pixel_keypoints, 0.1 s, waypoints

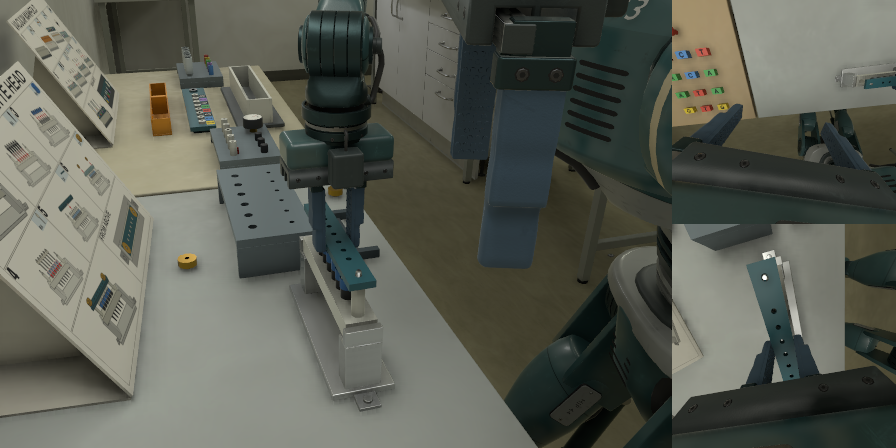R 0 15 689, 0 89 46, 96 -12 24, 28. L 73 -22 300, 0 89 46, 7 -45 89, 110. Base. Camera 458, 0 -89 -46

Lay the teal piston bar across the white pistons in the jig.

R500366501473525499524515503 L683086500 B500500500
